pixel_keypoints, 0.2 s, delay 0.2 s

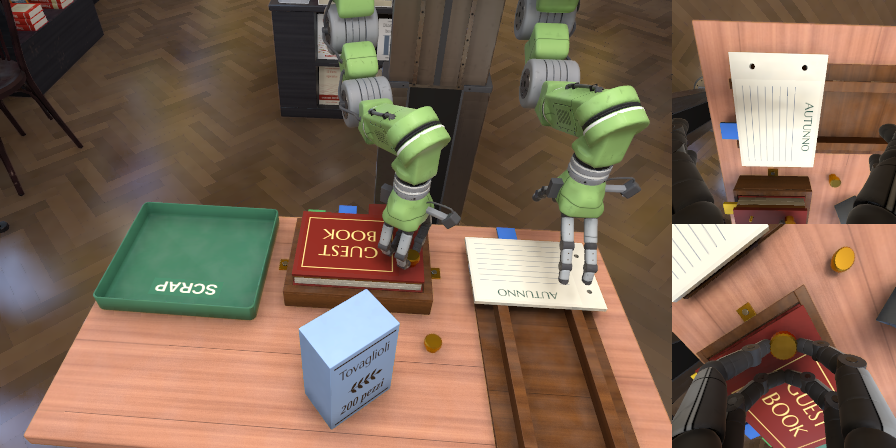R 124 50 914, 0 72 69, -56 57 -59, 23, tips 18 -20 146, 18 19 146, -18 5 140, -18 -5 140. L 396 29 878, 1 72 69, -8 69 -72, 126, tips 18 100 127, 18 -102 129, -18 -102 129, -18 102 129. Base. Camera 1609, 0 -72 -69

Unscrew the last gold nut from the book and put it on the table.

R572469499568534495562547503t500535480i500453469m500469479r500530480 L741446500729569500709482500t500501499i500499499m500499499r500501499 B500500500
